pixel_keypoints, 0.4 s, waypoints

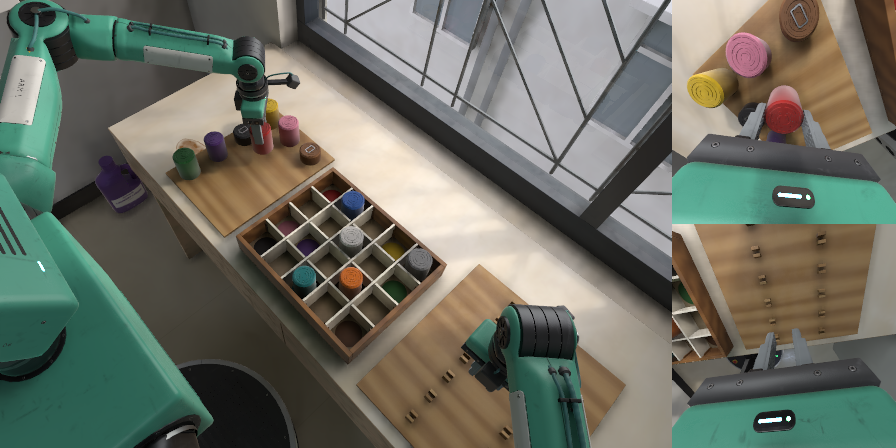R 241 248 732, -2 53 84, 69 62 -37, 25. L -188 -233 1119, -2 53 85, -3 85 -53, 52. Base. Camera 935, 2 -53 -85

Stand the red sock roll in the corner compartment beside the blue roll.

R672694500 L430284433434360441438331438 B500500500
